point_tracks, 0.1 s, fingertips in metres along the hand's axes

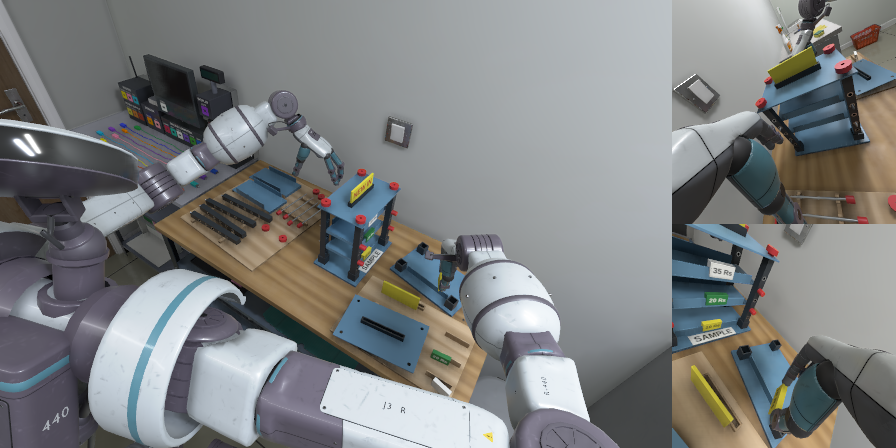R 304 149 1008, -4 74 67, 22 -64 73, 26, tips 22 26 153, 22 88 155, 9 56 79. L -66 -162 1194, -6 73 68, -97 -20 13, 119, tips 21 14 152, 30 -130 154, 6 -130 154. Base. Camera 890, 5 -74 -67
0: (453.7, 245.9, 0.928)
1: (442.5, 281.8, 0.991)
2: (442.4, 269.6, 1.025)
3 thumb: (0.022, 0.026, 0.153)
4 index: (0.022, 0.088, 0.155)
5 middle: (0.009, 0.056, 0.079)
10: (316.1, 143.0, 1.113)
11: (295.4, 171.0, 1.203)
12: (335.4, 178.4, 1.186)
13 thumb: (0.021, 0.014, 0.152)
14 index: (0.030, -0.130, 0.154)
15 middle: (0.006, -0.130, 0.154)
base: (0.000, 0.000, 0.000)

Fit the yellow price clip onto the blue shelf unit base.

0: (451.5, 244.0, 0.937)
1: (441.5, 277.8, 1.006)
2: (439.7, 269.5, 1.029)
3 thumb: (0.022, 0.042, 0.150)
4 index: (0.024, 0.074, 0.152)
